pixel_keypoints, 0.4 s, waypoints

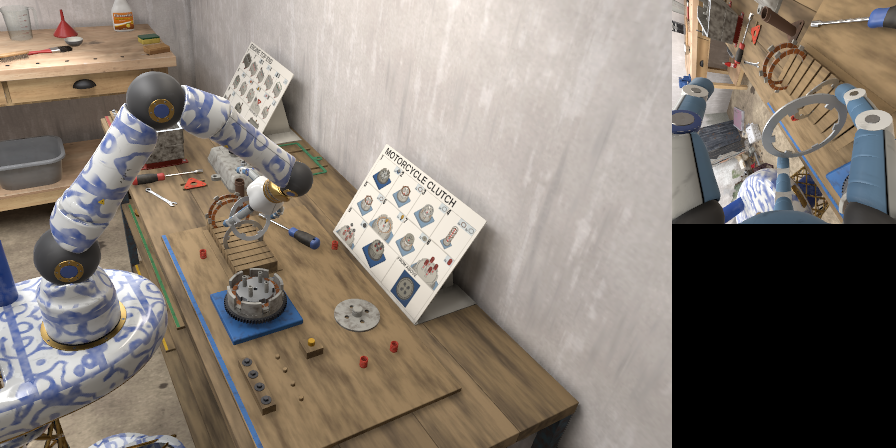R -215 -47 1349, -52 18 83, 24 97 -7, 137, tips 0 -88 143, 62 35 149, -62 34 149. Base. Camera 919, 7 -83 -56

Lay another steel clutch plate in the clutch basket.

R421446467393462474426528447t500500500i495499501m505499501 B500500500
